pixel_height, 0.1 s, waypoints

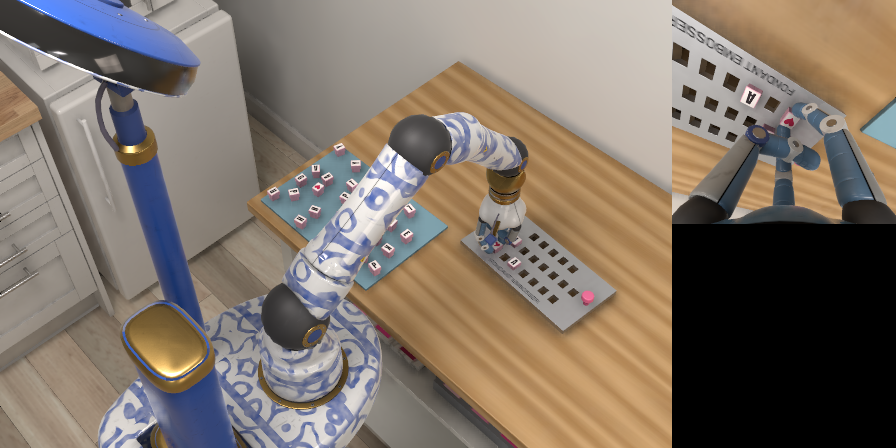R 266 1474 1178, 3 100 -2, -63 3 78, 29, tips 0 29 102, 17 10 151, -17 9 151. Base. Camera 1513, -3 76 65, 100 5 0

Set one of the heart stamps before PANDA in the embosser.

R499244040500500500486t500499499i493499498m506499498 B500500500
